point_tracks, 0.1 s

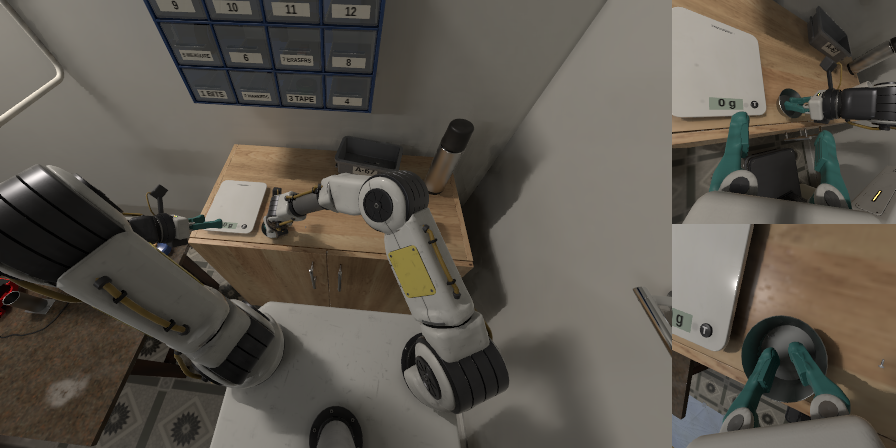R -193 11 794, -31 23 92, 89 -28 36, 11. L -333 -6 647, 57 -16 80, 82 14 -56, 72. Camera 694, 0 -55 -83
0: (278.4, 216.8, 0.684)
1: (270.1, 227.7, 0.789)
2: (279.5, 225.0, 0.800)
10: (154.2, 228.8, 0.550)
11: (217.3, 223.2, 0.621)
12: (198.6, 218.4, 0.672)

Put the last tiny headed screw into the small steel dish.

10: (154.3, 228.8, 0.550)
11: (217.4, 223.2, 0.621)
12: (198.6, 218.3, 0.673)
